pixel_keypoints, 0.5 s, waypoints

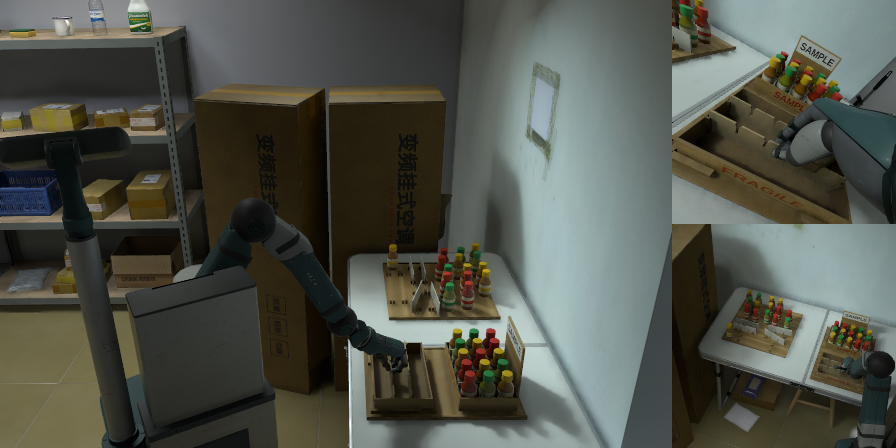R 148 383 1599, 9 76 64, 99 -4 -10, 0, tips 15 40 124, 20 53 126, 4 54 125. Base. Camera 1063, -2 -91 -41

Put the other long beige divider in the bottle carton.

R552669500546711501561710500t500489500i500513499m500510500 B500500500
